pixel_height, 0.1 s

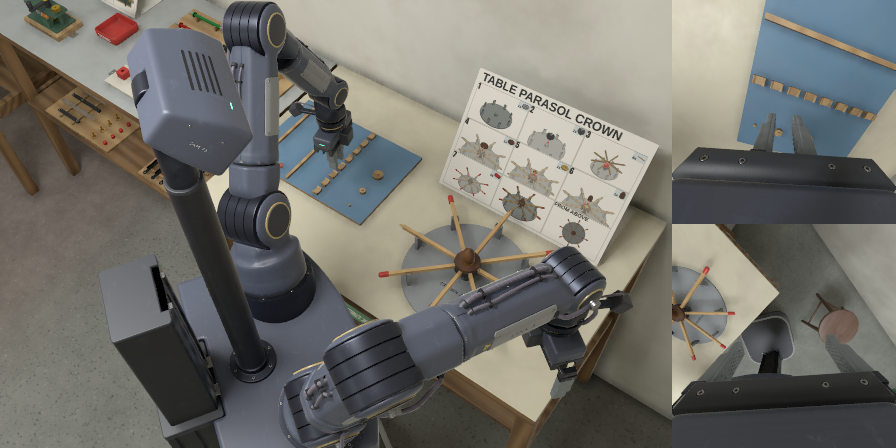R 243 1032 501, 0 100 0, 20 0 -98, 110. L -100 1266 1150, 0 100 0, 43 0 90, 21. Base. Camera 1364, -6 80 60, 100 8 0

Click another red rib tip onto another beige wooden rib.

R543355332 L312153096500472500500 B500500500
